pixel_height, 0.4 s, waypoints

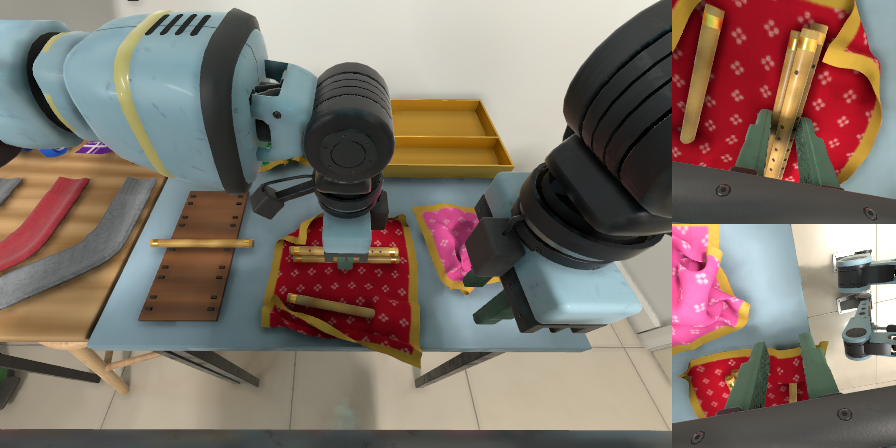R 149 275 106, -1 100 -1, 0 -1 -100, 28. L 13 346 199, 1 100 1, 2 -1 100, 23. Base. Head 0 54. Camera 366, 0 81 58, 100 0 0

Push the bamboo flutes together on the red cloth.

R481296091500500500500 L344251017500501500496 B500500500
